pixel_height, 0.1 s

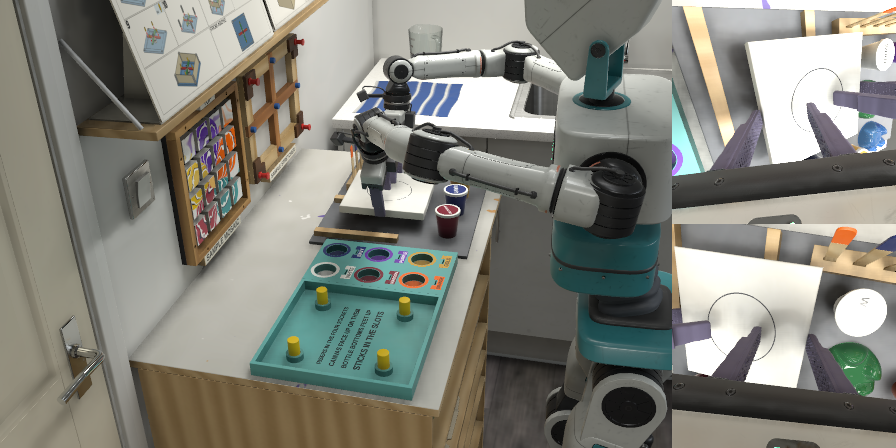R 96 880 1845, -6 98 -16, 25 17 95, 66. L 61 875 1706, 9 89 44, 23 -45 86, 66. Base. Camera 953, -3 48 88, 100 6 0

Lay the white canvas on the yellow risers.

R391173091496499499497 L380194098502500497498 B500500500
